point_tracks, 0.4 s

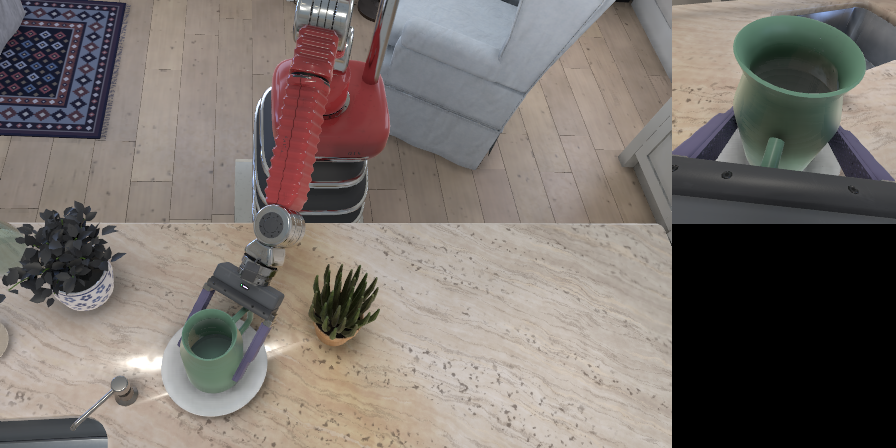R -229 245 1052, -47 88 8, -86 -48 16, 109. Camera 2032, 13 -52 -85
0: (240.3, 299.4, 1.043)
1: (240.0, 374.1, 1.042)
2: (181.8, 338.1, 1.063)

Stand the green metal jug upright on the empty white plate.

0: (240.6, 299.5, 1.043)
1: (244.4, 376.9, 1.040)
2: (177.8, 335.7, 1.064)
